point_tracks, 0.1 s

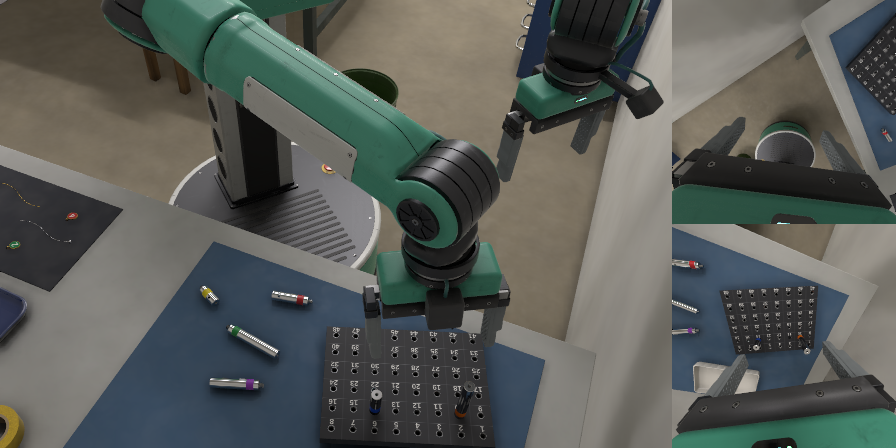R 102 122 682, 5 71 70, 100 -10 2, 110. L 264 -86 816, -1 66 75, -90 32 -30, 110. Camera 729, 1 -66 -75
0: (437.4, 262.6, 0.598)
1: (370.0, 343.9, 0.680)
2: (491.3, 331.6, 0.683)
10: (569.6, 76.7, 0.726)
11: (500.3, 170.3, 0.796)
12: (582.2, 140.7, 0.835)

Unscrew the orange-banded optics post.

0: (448.4, 276.4, 0.606)
1: (385.1, 334.4, 0.709)
2: (503.6, 367.6, 0.669)
10: (569.3, 76.0, 0.726)
11: (500.2, 169.8, 0.796)
12: (582.1, 140.1, 0.835)
